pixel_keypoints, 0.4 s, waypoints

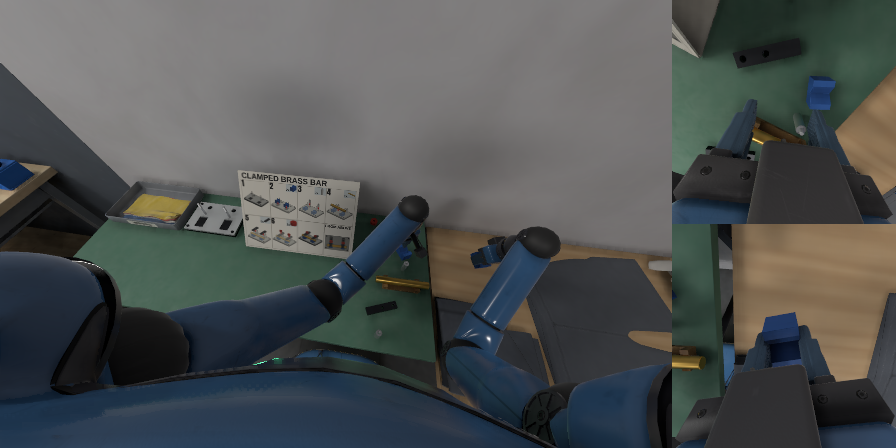R 473 115 726, 4 32 95, 99 -12 -1, 35. L 199 72 768, 1 49 87, 98 -19 10, 62. Base. Head 9 54. Camera 1621, 0 -58 -81

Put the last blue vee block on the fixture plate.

R670540497637552498651550498 L581498554580521543560532534 B500500500
